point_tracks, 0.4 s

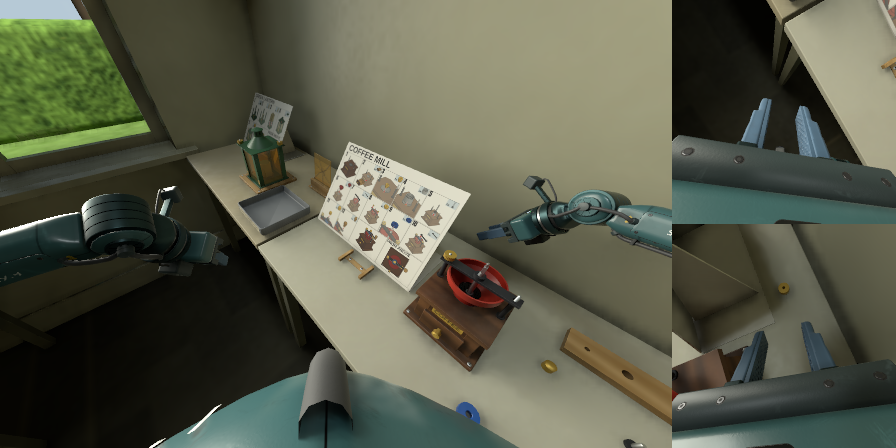R 405 22 592, -30 24 92, 87 -32 37, 41. L -259 75 472, 3 36 93, 100 4 -5, 31. Base. Head -2 41. Camera 557, 0 -75 -66
0: (540.3, 219.7, 0.481)
1: (480.9, 235.4, 0.581)
2: (495.2, 227.5, 0.603)
10: (171.3, 243.0, 0.359)
11: (223.9, 259.0, 0.470)
12: (200.5, 257.9, 0.473)
base: (0.000, 0.000, 0.000)
head: (-0.031, 0.719)

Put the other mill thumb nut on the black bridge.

0: (502.1, 213.5, 0.551)
1: (455.1, 230.2, 0.648)
2: (468.0, 222.8, 0.673)
10: (171.4, 242.9, 0.360)
11: (223.9, 259.0, 0.471)
12: (200.5, 257.9, 0.473)
base: (0.000, 0.000, 0.001)
